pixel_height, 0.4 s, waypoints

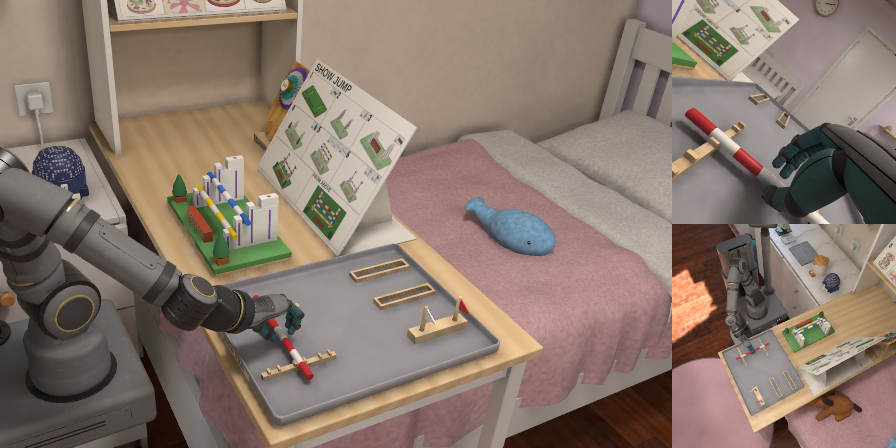R -39 765 916, 23 93 28, 83 -34 44, 18, tips 13 25 104, 20 57 105, 5 55 105. Base. Camera 796, 4 52 86, 100 -7 0

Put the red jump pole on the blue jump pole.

R280332026499500500503t500497501i500498500m500501501 B500500500
